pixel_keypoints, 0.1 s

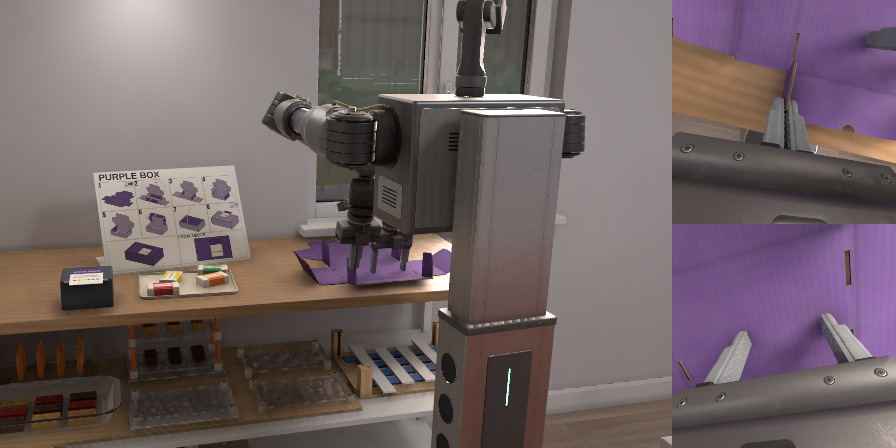R 151 125 2138, -9 91 40, 94 -6 33, 83. L 48 105 1981, -11 89 44, 94 -5 33, 3. Base. Camera 647, 3 -97 -24

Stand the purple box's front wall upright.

R557512502533570501569566502 L516487521519547516508548515 B500500500
